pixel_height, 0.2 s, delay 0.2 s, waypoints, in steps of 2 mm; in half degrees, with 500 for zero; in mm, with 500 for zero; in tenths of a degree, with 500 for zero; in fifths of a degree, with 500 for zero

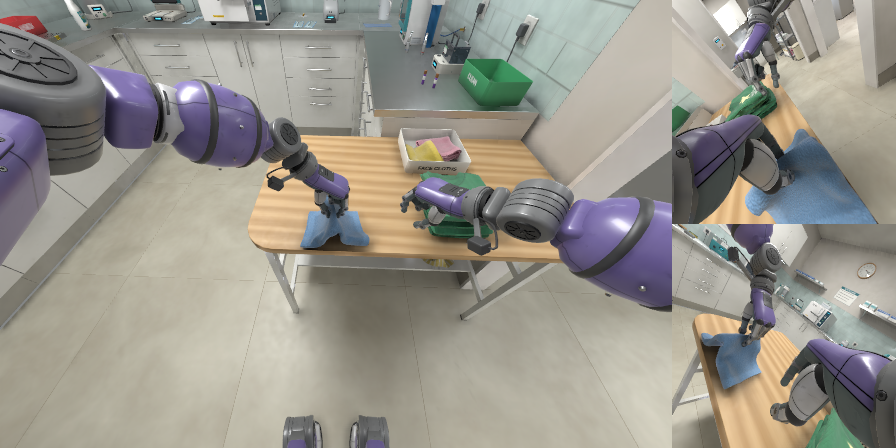R 172 389 331, -18 95 25, -56 -31 77, 16, tips 15 25 124, 15 68 126, 6 44 74, -10 40 66. L -8 436 378, 0 100 0, -100 0 1, 0, tips 16 -37 123, 16 -60 125, 7 -45 63, -10 -43 56. Base. Head 0 52. Camera 1310, 0 78 62, 100 0 0

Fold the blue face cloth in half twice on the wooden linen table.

R410215460501500500501t500501500i500498500m500500500r500500500 L332207445500499501499t500488496i502512496m500500500r500501501 B500500500
